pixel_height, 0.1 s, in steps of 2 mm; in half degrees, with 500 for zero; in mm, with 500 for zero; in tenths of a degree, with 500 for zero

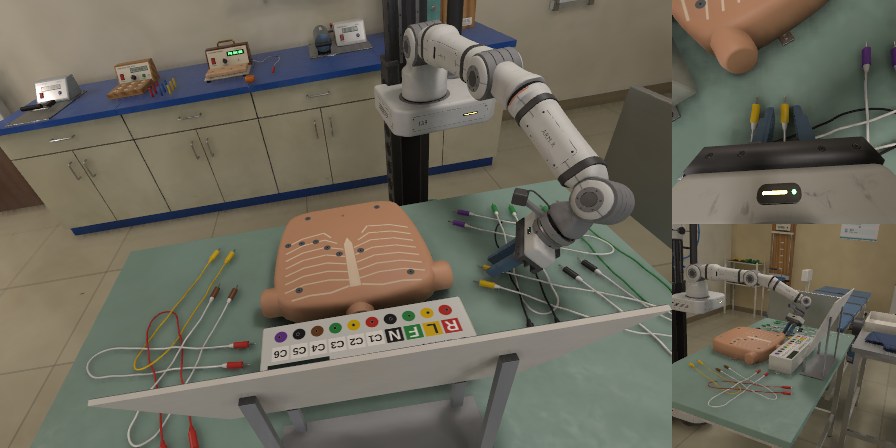R 248 572 537, -57 79 23, 37 0 93, 26. Base. Camera 1374, -9 62 78, 99 14 0

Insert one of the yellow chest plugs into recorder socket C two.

R494265399500500500500 B500500500
